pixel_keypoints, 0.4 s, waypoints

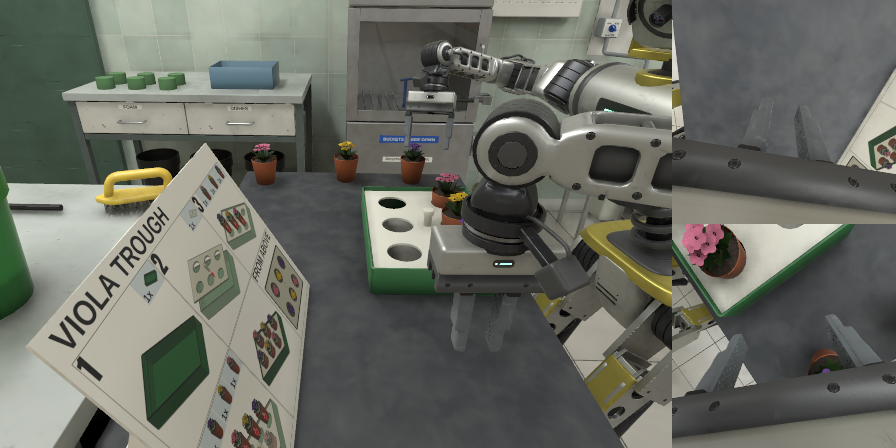R 223 -198 1061, -10 99 12, -93 -13 34, 84. L 146 117 450, 0 88 47, -100 0 0, 25. Base. Camera 466, 1 -88 -47

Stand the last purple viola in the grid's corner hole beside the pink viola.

R585294550595370565560359579 B500500500
